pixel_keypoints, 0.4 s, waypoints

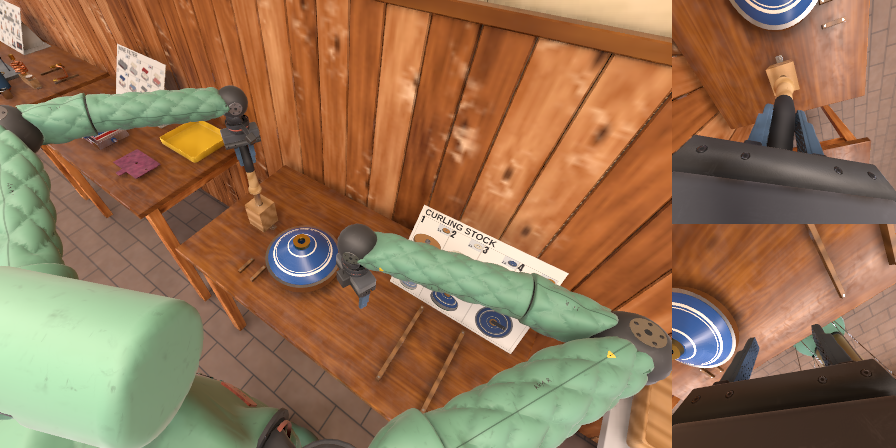R 48 178 873, 1 65 76, 50 66 -57, 75. L -296 -213 1097, 1 65 76, -92 31 -25, 31. Base. Camera 1015, -1 -65 -76

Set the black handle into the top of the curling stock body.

R519561500 L408341431411393438421390435 B500500500
